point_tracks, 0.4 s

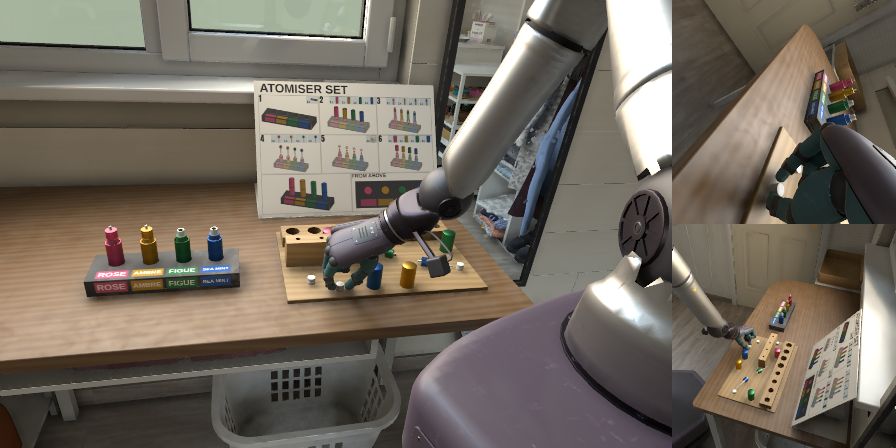R 9 100 774, -20 65 74, -97 -2 -24, 6, tips 15 32 125, 16 61 126, 6 44 68, -9 41 59, -21 40 54. Camera 479, 7 -88 -47
0: (356.8, 237.7, 0.686)
1: (347.6, 282.3, 0.778)
2: (332.9, 282.6, 0.771)
3: (0.015, 0.032, 0.125)
4: (0.016, 0.061, 0.126)
5: (0.006, 0.044, 0.068)
6: (-0.009, 0.041, 0.059)
7: (-0.021, 0.040, 0.054)

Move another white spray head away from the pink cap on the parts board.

0: (356.6, 237.2, 0.687)
1: (350.0, 281.8, 0.779)
2: (330.1, 282.1, 0.771)
3: (0.015, 0.026, 0.125)
4: (0.015, 0.067, 0.126)
5: (0.006, 0.043, 0.073)
6: (-0.010, 0.041, 0.064)
7: (-0.020, 0.038, 0.057)
